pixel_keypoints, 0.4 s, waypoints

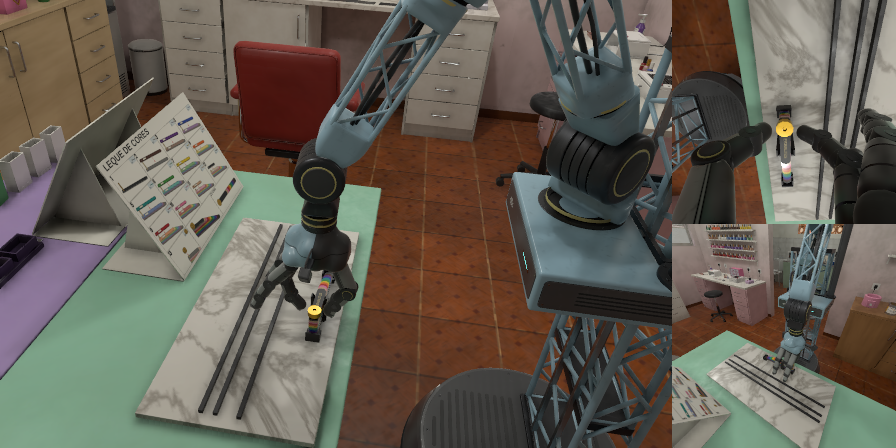R -38 146 993, -6 83 56, -97 -18 18, 33, tips 0 -29 176, 30 103 172, 0 28 178, -30 103 172. Camera 778, 5 -83 -56

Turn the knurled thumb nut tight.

R484504470492594472451573470t500486500i500521486m500513500r500521486
